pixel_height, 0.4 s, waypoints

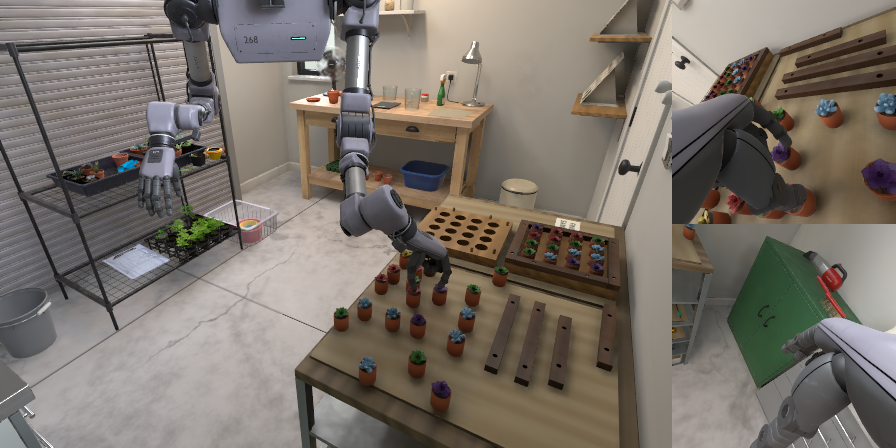R -434 408 919, -1 100 0, 6 0 -100, 96, tips 15 -12 123, 26 105 124, 5 106 125, -16 106 122, -40 102 103. L 195 535 722, 1 100 0, -99 1 -17, 29, tips 15 -16 124, 23 -77 126, 5 -44 75, -11 -40 66, -27 -37 60. Base. Camera 622, -1 46 89, 100 2 0

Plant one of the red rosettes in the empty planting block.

R171201214 L414275088500454500501t500500501i500500500m500500500r500500501l500500501 B500500500
